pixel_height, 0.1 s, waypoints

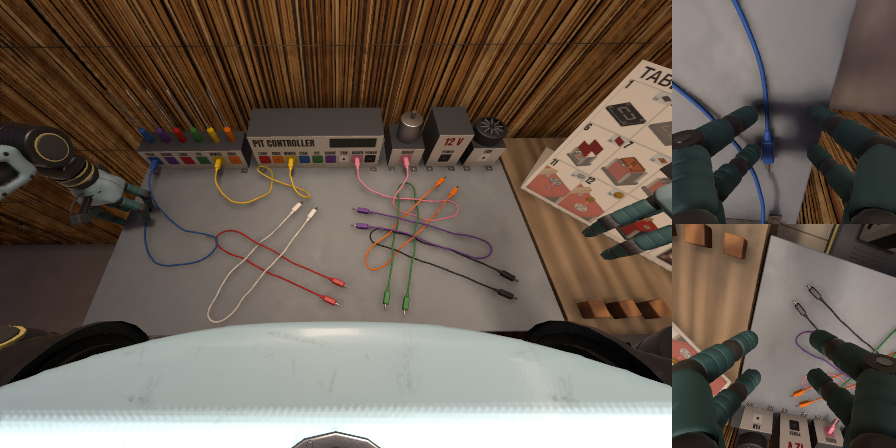R 416 329 147, 0 100 0, -95 0 -30, 40, tips 18 -28 131, 19 28 131, -19 28 131, -19 -28 131. L -486 516 292, 0 100 0, -99 0 -14, 40, tips 19 28 131, 19 -28 131, -19 -28 131, -19 28 131. Base. Head 0 63. Camera 542, 0 89 45, 100 0 0

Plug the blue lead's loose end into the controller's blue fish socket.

R619235213500501500499t500500500i500500500m500500500r500499500 L135214018501500501499t500500500i500500500m500500500r500500500
